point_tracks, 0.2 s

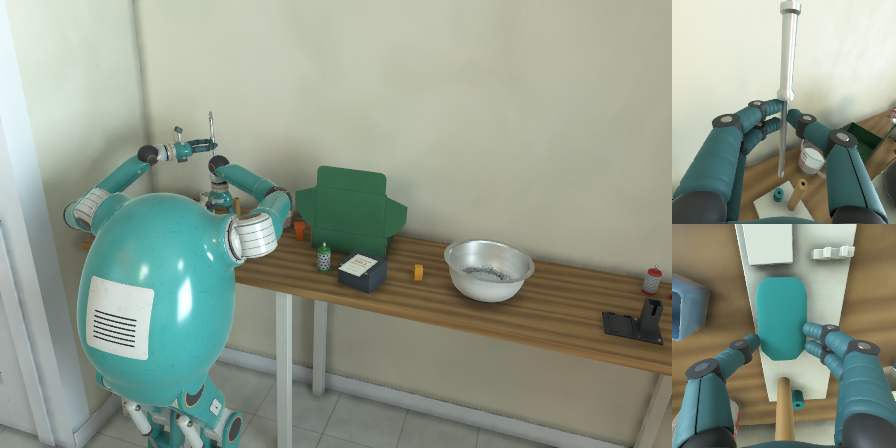R -410 10 2119, -5 89 46, -94 -19 27, 48, tips 0 -35 146, 12 28 146, -12 31 146. L -448 -284 2133, 80 -22 56, 60 22 -77, 3, tips 0 11 145, 12 -9 146, -12 -9 146. Base. Camera 1027, 3 -89 -45
0: (219.4, 195.3, 2.064)
1: (229.2, 227.5, 2.110)
2: (212.3, 223.9, 2.128)
3: (0.000, -0.035, 0.146)
4: (0.012, 0.028, 0.146)
5: (-0.012, 0.031, 0.146)
10: (179.4, 149.3, 2.066)
11: (212.2, 144.5, 2.124)
12: (209.4, 143.7, 2.142)
13: (0.000, 0.011, 0.145)
14: (0.012, -0.009, 0.146)
15: (-0.012, -0.009, 0.146)
base: (0.000, 0.000, 0.000)

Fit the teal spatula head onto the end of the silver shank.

0: (219.3, 191.9, 2.053)
1: (227.3, 223.5, 2.105)
2: (213.8, 220.5, 2.118)
3: (0.000, -0.031, 0.145)
5: (-0.012, 0.026, 0.145)
10: (179.4, 149.3, 2.066)
11: (212.1, 144.5, 2.125)
12: (209.6, 143.8, 2.140)
13: (0.000, -0.001, 0.140)
14: (0.012, 0.000, 0.143)
15: (-0.012, 0.000, 0.143)
